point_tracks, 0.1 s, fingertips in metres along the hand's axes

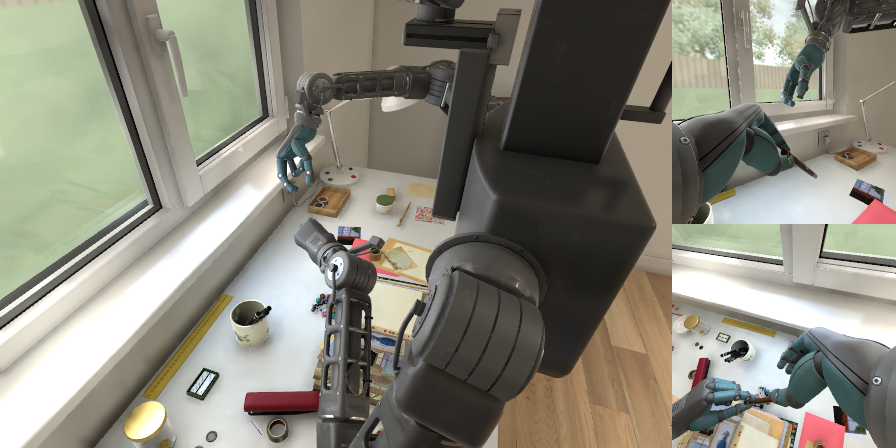R -85 -98 913, 29 96 -4, -83 27 48, 32, tips 15 23 124, 24 71 125, 6 71 125, -10 40 66. L -41 30 894, -1 10 100, 74 67 -6, 0, tips 16 -36 124, 17 -57 125, 7 -45 63, -10 -43 56. Base. Camera 1503, -1 -81 -58
0: (285.2, 134.6, 0.918)
1: (308.1, 178.6, 0.900)
2: (290.9, 185.7, 0.925)
3 thumb: (0.015, 0.023, 0.124)
4 index: (0.024, 0.071, 0.125)
5 middle: (0.006, 0.071, 0.125)
6 ring: (-0.010, 0.040, 0.066)
10: (315.0, 231.8, 0.775)
11: (320.5, 238.6, 0.894)
12: (314.3, 232.8, 0.895)
13 thumb: (0.016, -0.036, 0.124)
14 index: (0.017, -0.057, 0.125)
15 middle: (0.007, -0.045, 0.063)
16 ring: (-0.010, -0.043, 0.056)
base: (0.000, 0.000, 0.000)

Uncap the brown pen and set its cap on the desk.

0: (295.7, 142.0, 0.954)
1: (320.1, 183.3, 0.937)
2: (302.6, 190.8, 0.959)
5 middle: (0.006, 0.070, 0.125)
6 ring: (-0.010, 0.040, 0.067)
10: (315.2, 231.3, 0.786)
11: (326.6, 234.8, 0.904)
12: (320.9, 228.6, 0.906)
13 thumb: (0.019, -0.052, 0.119)
14 index: (0.019, -0.042, 0.119)
16 ring: (-0.010, -0.043, 0.055)
